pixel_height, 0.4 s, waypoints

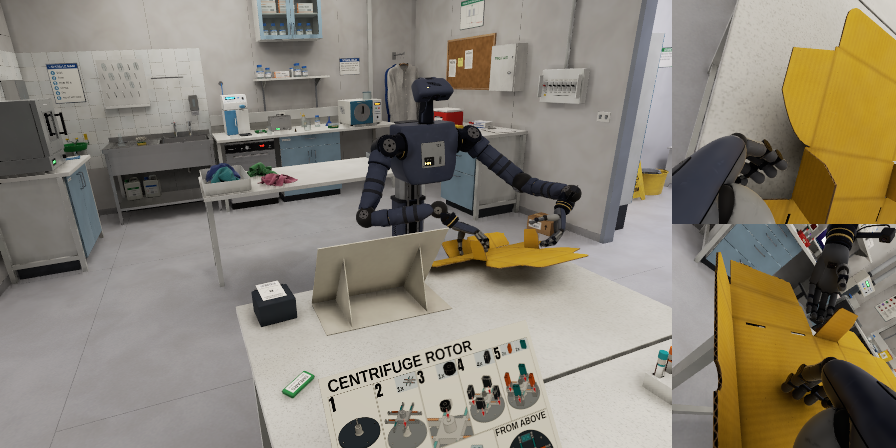R 534 711 1586, 15 95 -28, 96 -21 -19, 80, tips 14 0 124, 21 95 126, 4 95 125, -13 96 122, -28 96 107. L 769 621 1535, -95 31 -5, -27 -70 66, 76, tips 15 -2 125, 21 -92 126, 4 -92 126, -12 -93 121, -28 -93 108. Base. Camera 726, -2 34 94, 100 5 0

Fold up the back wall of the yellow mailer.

R472253003501500501502t501498500m501500501r500500500l500501500 L539235095510484510519t500511500i500489500m500490500r500489500l499491496 B500500500
